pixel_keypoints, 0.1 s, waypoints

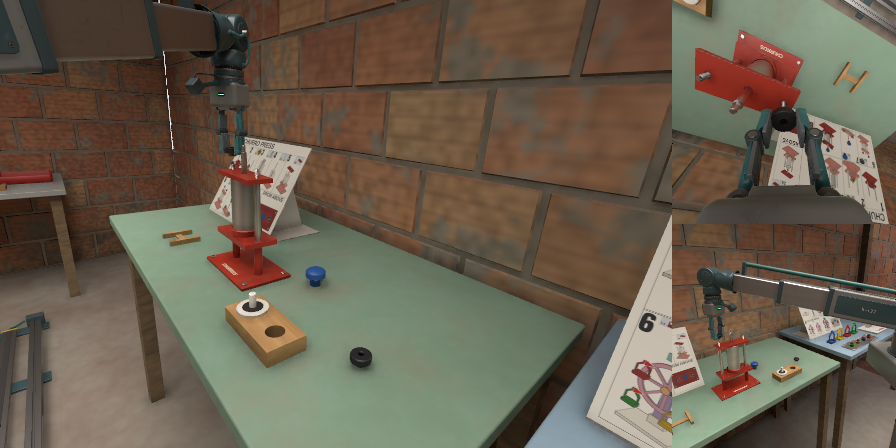R -235 -174 757, -5 95 30, -90 -17 39, 30. Base. Camera 353, 5 -95 -30

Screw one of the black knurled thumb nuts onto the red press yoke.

R393309506400394513393393498 B500500500
